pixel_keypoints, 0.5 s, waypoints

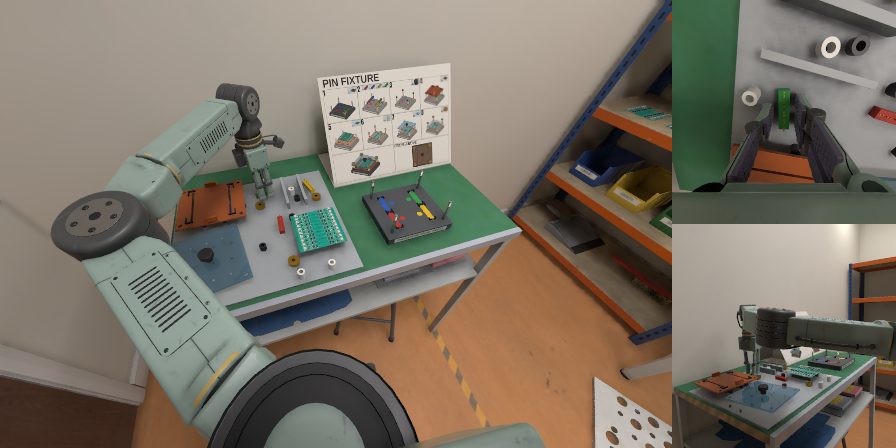R -213 -104 730, 0 67 74, 54 63 -56, 26. Base. Camera 503, 0 -67 -74

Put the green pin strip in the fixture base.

R417392501426443491428449511
